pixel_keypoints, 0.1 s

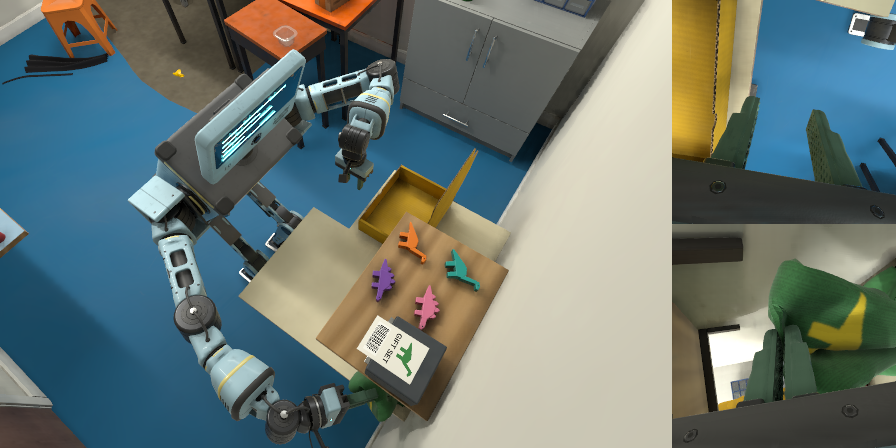R 80 393 872, 93 -11 36, -19 69 70, 4. L 58 -136 1237, 3 46 89, -80 -51 30, 40. Base. Camera 1936, -3 -46 -89

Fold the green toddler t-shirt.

R485776500535752502533756497 L517402500
